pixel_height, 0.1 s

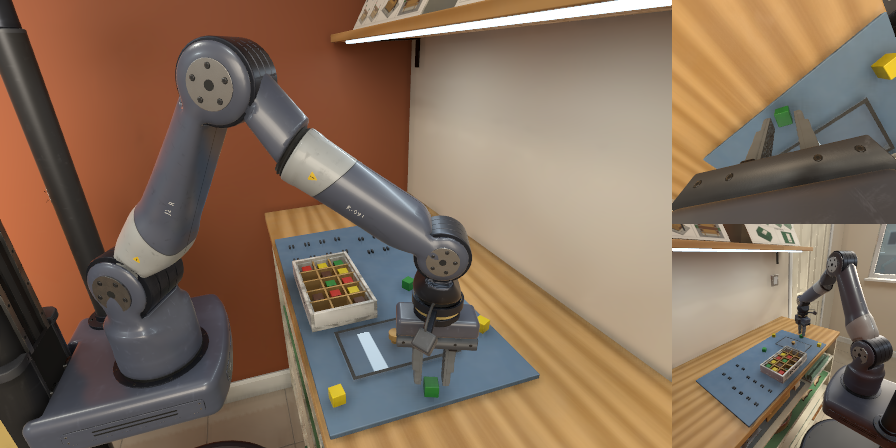R 125 462 424, 0 100 -1, -99 0 12, 31. Base. Camera 509, -2 42 91, 100 5 0

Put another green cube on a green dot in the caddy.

R431377040500500500500 B500500500
